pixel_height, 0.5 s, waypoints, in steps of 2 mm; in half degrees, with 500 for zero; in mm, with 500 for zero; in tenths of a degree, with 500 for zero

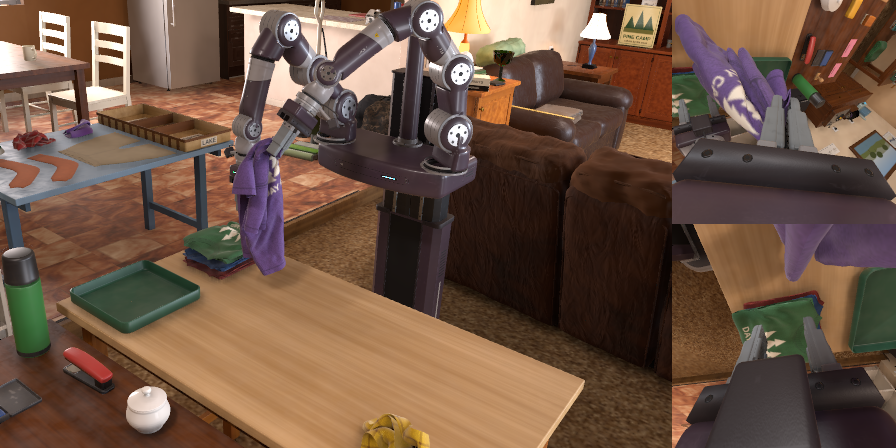R -215 692 1677, 0 100 0, -59 0 -80, 48. L -126 477 1505, -53 79 -30, -43 -56 -71, 8. Base. Camera 1711, 2 40 91, 100 -5 0

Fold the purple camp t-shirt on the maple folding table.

R247205507500501500500 L288169598500500500498 B500499500
